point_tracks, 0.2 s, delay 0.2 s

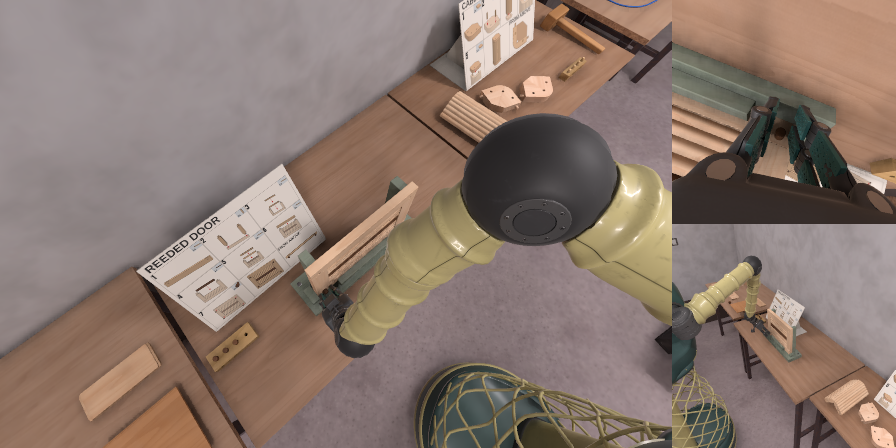R -13 207 883, -23 -12 97, -75 65 -10, 24. Base. Camera 952, -3 -39 -92
0: (341.2, 313.9, 0.767)
1: (336.4, 291.7, 0.885)
2: (324.5, 302.4, 0.881)
base: (0.000, 0.000, 0.000)

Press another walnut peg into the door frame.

0: (342.9, 316.5, 0.763)
1: (337.9, 293.8, 0.881)
2: (325.9, 304.6, 0.877)
